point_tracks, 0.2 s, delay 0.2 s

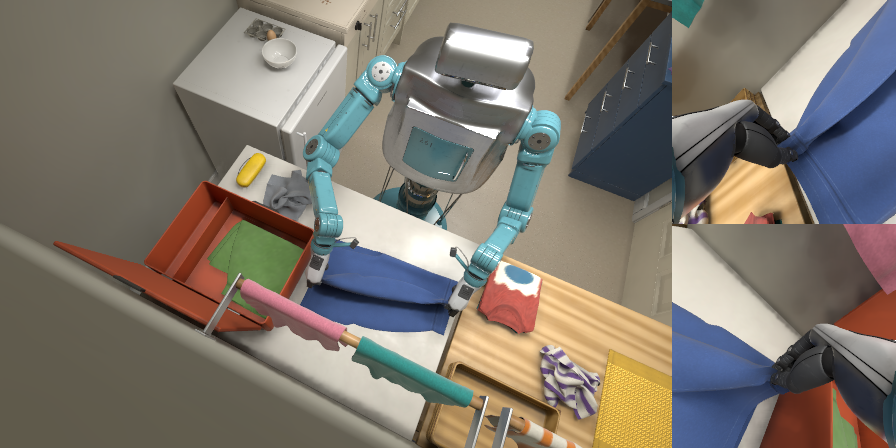R -57 175 1192, -2 41 91, -44 82 -37, 0, tips 16 38 125, 22 52 126, 5 53 125. L 366 257 1204, -1 41 91, 43 -82 37, 2, tips 15 -38 125, 21 -54 126, 5 -55 125. Base. Camera 1278, 2 -41 -91
0: (316.1, 266.6, 1.082)
1: (318.7, 275.2, 1.196)
2: (315.8, 280.6, 1.188)
3: (0.016, 0.038, 0.125)
4: (0.022, 0.052, 0.126)
5: (0.005, 0.053, 0.125)
10: (460.7, 294.0, 1.094)
11: (449.8, 299.8, 1.208)
12: (447.7, 305.9, 1.200)
13: (0.015, -0.038, 0.125)
14: (0.021, -0.054, 0.126)
15: (0.005, -0.055, 0.125)
base: (0.000, 0.000, 0.000)

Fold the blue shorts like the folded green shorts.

0: (313.8, 275.2, 1.103)
1: (316.4, 282.9, 1.216)
2: (313.6, 288.3, 1.209)
3: (0.019, 0.069, 0.110)
4: (0.019, 0.030, 0.116)
5: (0.005, 0.044, 0.120)
10: (458.9, 297.9, 1.100)
11: (448.2, 303.6, 1.213)
12: (446.2, 309.2, 1.205)
13: (0.019, -0.071, 0.110)
14: (0.019, -0.034, 0.116)
15: (0.005, -0.044, 0.120)
